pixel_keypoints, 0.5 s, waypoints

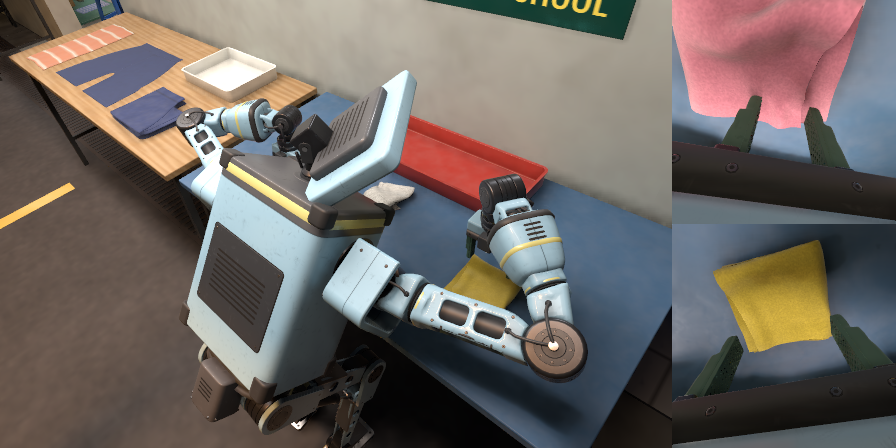R 354 88 1043, 12 71 69, 71 42 -56, 90. L -143 -137 1448, 0 79 61, 73 42 -54, 45. Base. Camera 945, -11 -71 -70

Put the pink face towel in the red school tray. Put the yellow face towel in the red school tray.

R658500500 L446348483465406482441389498 B500500500
